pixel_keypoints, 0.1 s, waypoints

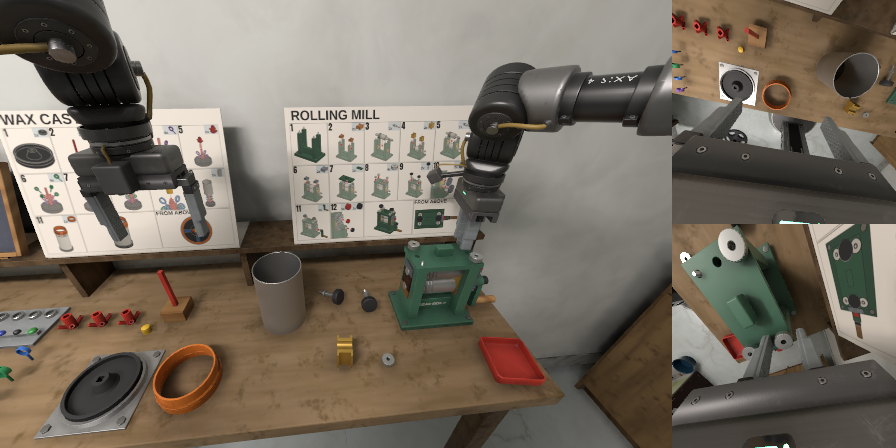R 277 31 546, 0 86 52, 11 -51 85, 34. L -268 8 381, 0 86 52, 100 -5 8, 110. Base. Camera 497, 0 -85 -52

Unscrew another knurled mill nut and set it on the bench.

R641444500618528516631514484 L291388501 B500500500
